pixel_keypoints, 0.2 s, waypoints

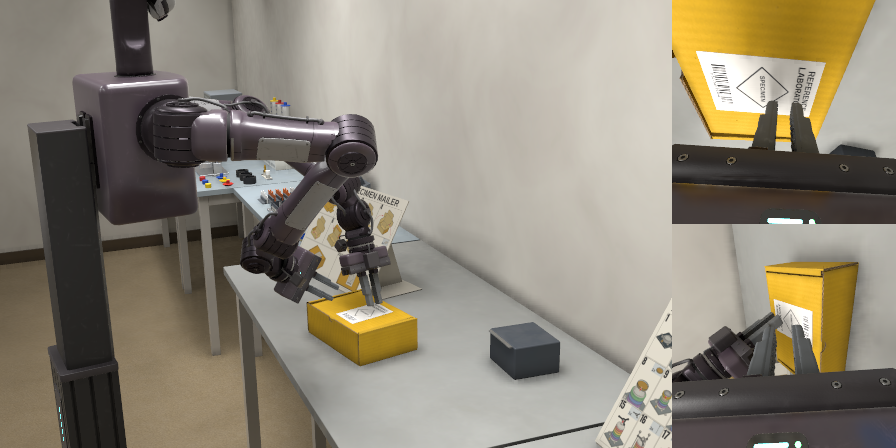R -14 149 1840, 73 41 55, -46 88 -6, 16. L 90 181 1966, 23 97 -2, 86 -19 46, 13. Base. Camera 813, -4 -96 -27

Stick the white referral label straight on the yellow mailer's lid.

R455567487499587487491609487 L519539496 B500500500
